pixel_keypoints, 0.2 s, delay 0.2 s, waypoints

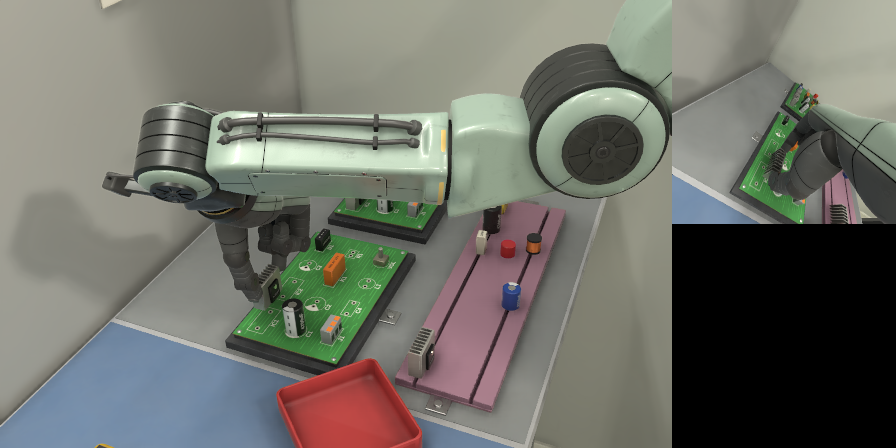R -82 57 850, 8 82 56, 43 -54 72, 24, tips 20 26 149, 20 84 150, 8 54 76, -14 52 68. Base. Camera 603, -7 -83 -56

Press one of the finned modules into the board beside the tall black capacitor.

R408462502416600508428579495t501513498i502487498m500500500r500500500 B500500500
